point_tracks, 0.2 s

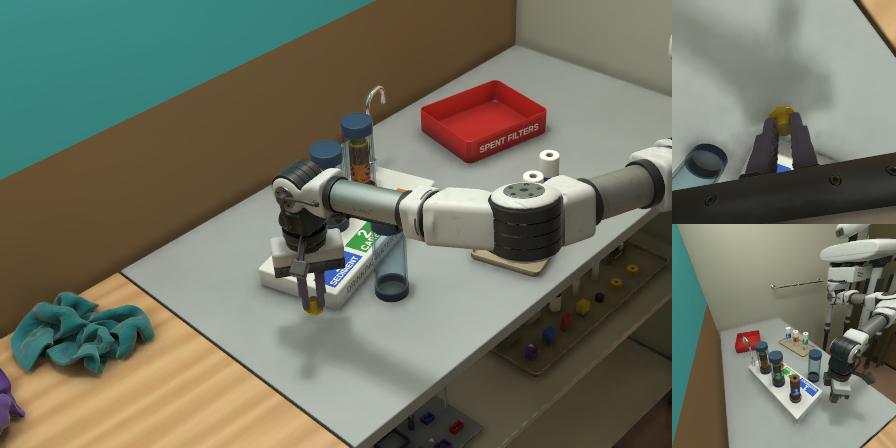R -37 123 1595, 8 80 59, -99 15 -7, 14. Base. Camera 1949, -8 -80 -59
0: (305.2, 240.1, 1.524)
1: (322.4, 296.9, 1.596)
2: (301.8, 300.1, 1.594)
base: (0.000, 0.000, 0.000)

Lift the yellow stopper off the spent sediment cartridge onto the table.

0: (307.6, 256.1, 1.540)
1: (320.2, 312.4, 1.611)
2: (308.1, 314.3, 1.610)
